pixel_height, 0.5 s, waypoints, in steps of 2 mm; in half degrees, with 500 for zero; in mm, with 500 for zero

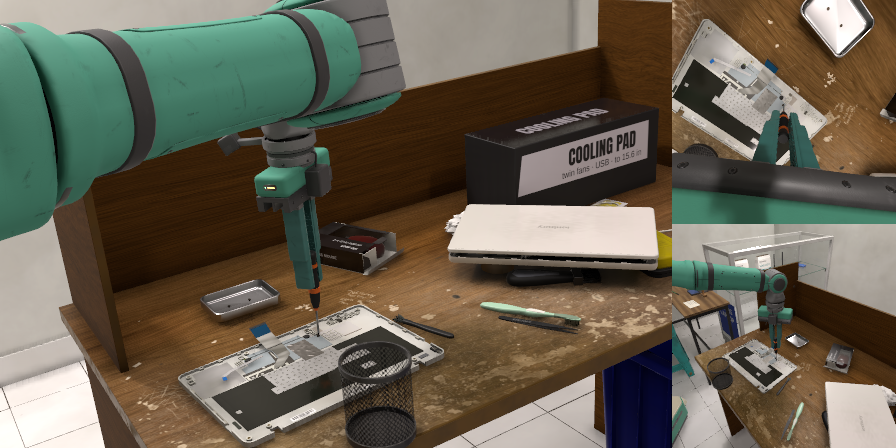R -82 475 1047, 3 100 -1, 41 0 91, 14. Camera 1323, -3 36 93, 100 9 0

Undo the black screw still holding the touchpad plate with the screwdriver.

R308278423500369499491
